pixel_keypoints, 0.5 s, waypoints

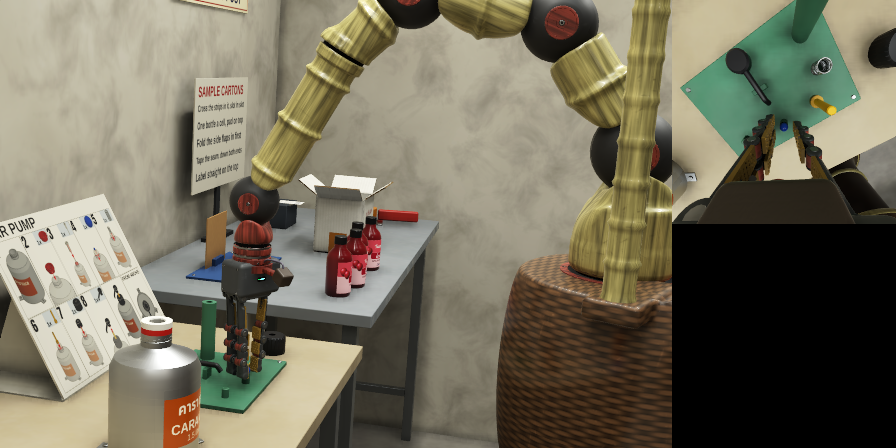R -151 234 1536, -6 98 18, 68 -9 73, 29. Camera 1297, 6 -98 -18

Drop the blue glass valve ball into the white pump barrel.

R414602500405707505416701495
